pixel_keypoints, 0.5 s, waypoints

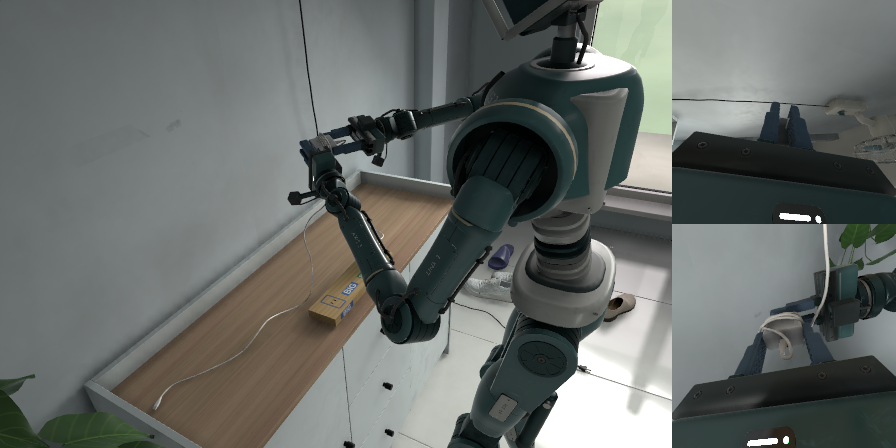R -11 -196 1172, -89 29 -34, 45 65 -61, 50. L -74 -182 1155, -43 -67 60, 5 -68 -73, 13. Base. Camera 809, -8 -86 -50

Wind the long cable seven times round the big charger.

R537362499486362506504395492 L489432500468381504468392496 B500500500
